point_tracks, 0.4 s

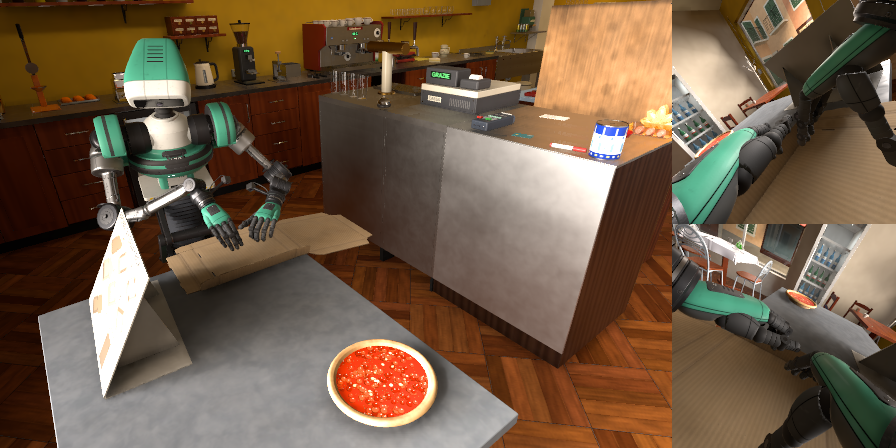R -349 51 1435, 30 84 45, 54 23 -81, 96, tips 15 -12 123, 21 106 124, 4 107 125, -13 107 121, -28 104 102. L -264 56 1427, -20 98 8, 12 -6 99, 0, tips 64 -96 80, 23 -80 105, 5 -84 111, -14 -78 106, -32 -69 91. Base. Camera 1532, -3 -89 -46
0: (217.0, 207.7, 1.382)
1: (226.5, 233.7, 1.482)
2: (238.2, 242.7, 1.388)
3: (0.015, -0.012, 0.123)
4: (0.021, 0.106, 0.124)
5: (0.004, 0.107, 0.125)
6: (-0.013, 0.107, 0.121)
7: (-0.028, 0.104, 0.102)
10: (263.3, 204.6, 1.417)
11: (257.6, 239.2, 1.437)
12: (255.8, 239.8, 1.417)
13: (0.064, -0.096, 0.080)
14: (0.023, -0.080, 0.105)
15: (0.005, -0.084, 0.111)
16: (-0.014, -0.078, 0.106)
17: (-0.032, -0.069, 0.091)
base: (0.000, 0.000, 0.000)

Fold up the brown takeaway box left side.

0: (210.6, 199.3, 1.445)
1: (221.5, 230.9, 1.519)
2: (231.2, 230.6, 1.419)
5: (0.003, 0.107, 0.125)
6: (-0.013, 0.107, 0.122)
10: (261.7, 203.6, 1.444)
11: (255.2, 237.9, 1.455)
12: (252.6, 237.8, 1.435)
13: (0.064, -0.096, 0.079)
15: (0.005, -0.083, 0.111)
